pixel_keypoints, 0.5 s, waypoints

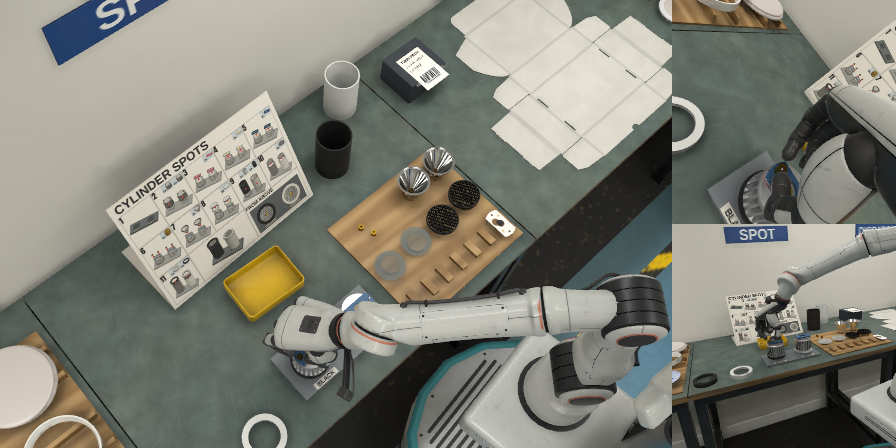R -72 267 1514, -3 44 90, -94 -31 12, 7, tips 24 47 154, 25 88 157, 9 61 105, -14 57 94, -30 55 85. Base. Camera 1566, 4 -45 -89

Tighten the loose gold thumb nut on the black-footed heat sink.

R463666500471694502455695498t500500500i501500500m500501500r500501499l500500500 B500501500
